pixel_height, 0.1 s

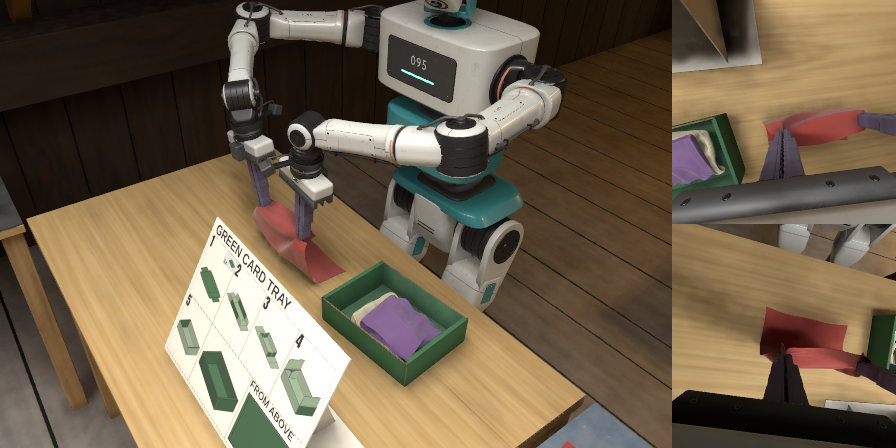R -170 791 1172, 13 99 -6, 59 -13 -80, 2. L -73 789 1045, -7 99 10, -59 -12 80, 3. Base. Camera 920, 0 59 81, 100 0 0

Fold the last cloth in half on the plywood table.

R258204119501500501501 L297237120500500500501 B500500500
